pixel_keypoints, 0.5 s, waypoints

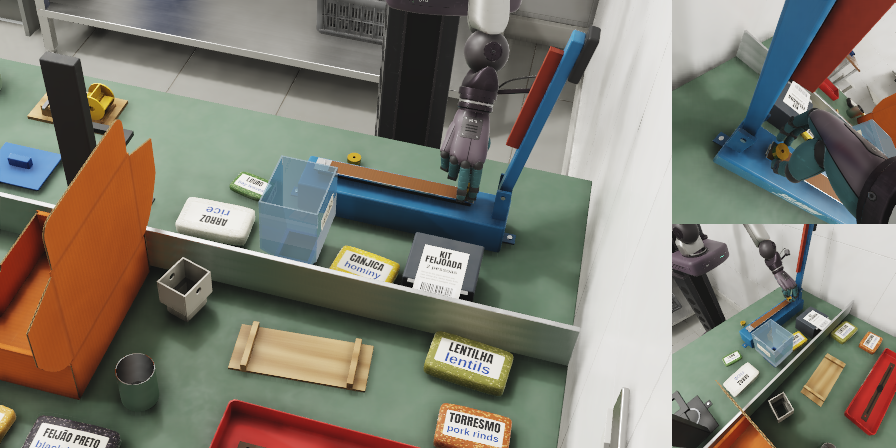R 232 -65 1667, -4 72 69, -25 67 -70, 28, tips 15 25 125, 24 68 125, 6 69 125, -10 42 56, -22 42 51. Base. Camera 2055, 4 -70 -71

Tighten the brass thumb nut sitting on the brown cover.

R639364501622430501638458501t500499500i500500500m500500500r500498508l500498506 B500500500
